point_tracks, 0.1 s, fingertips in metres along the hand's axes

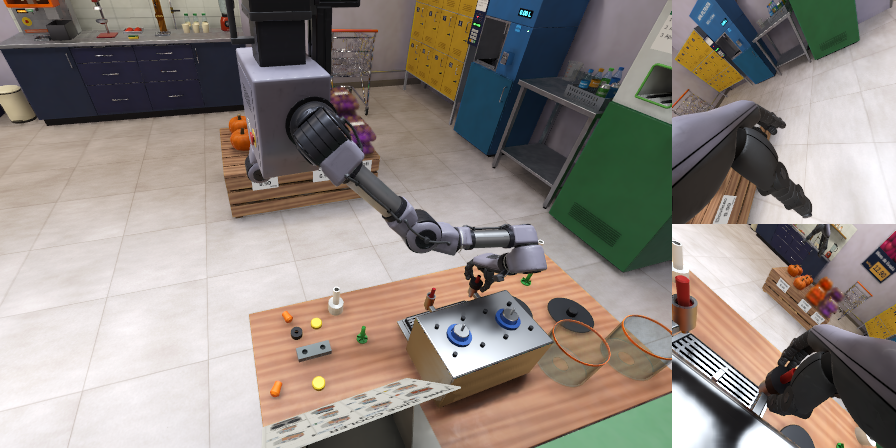R 460 190 1103, -3 77 64, -43 -59 69, 43, tips 15 18 125, 23 75 126, 5 76 126, -11 40 66, -27 38 60. L 50 -268 1487, -3 77 64, -65 48 -60, 96, tips 15 12 123, 26 -105 124, 5 -106 125, -16 -106 122, -40 -102 103. Base. Camera 1038, 3 -77 -64
0: (487.0, 255.0, 1.026)
1: (482.5, 287.9, 1.081)
2: (468.8, 274.4, 1.124)
3 thumb: (0.015, 0.018, 0.125)
4 index: (0.023, 0.075, 0.126)
5 middle: (0.005, 0.076, 0.126)
6 ring: (-0.011, 0.040, 0.066)
7 little: (-0.027, 0.038, 0.060)
10: (347.8, 137.0, 1.410)
11: (338.0, 167.2, 1.452)
12: (354.4, 157.6, 1.522)
13 thumb: (0.015, 0.012, 0.123)
14 index: (0.026, -0.105, 0.124)
15 middle: (0.005, -0.106, 0.125)
16 ring: (-0.016, -0.106, 0.122)
17 little: (-0.040, -0.102, 0.103)
base: (0.000, 0.000, 0.000)

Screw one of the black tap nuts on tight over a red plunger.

0: (486.6, 255.0, 1.026)
1: (481.8, 287.7, 1.082)
2: (468.6, 274.5, 1.124)
3 thumb: (0.015, 0.020, 0.125)
4 index: (0.023, 0.074, 0.126)
5 middle: (0.005, 0.074, 0.126)
7 little: (-0.027, 0.038, 0.059)
10: (347.8, 137.1, 1.410)
11: (337.9, 167.3, 1.452)
12: (354.4, 157.6, 1.521)
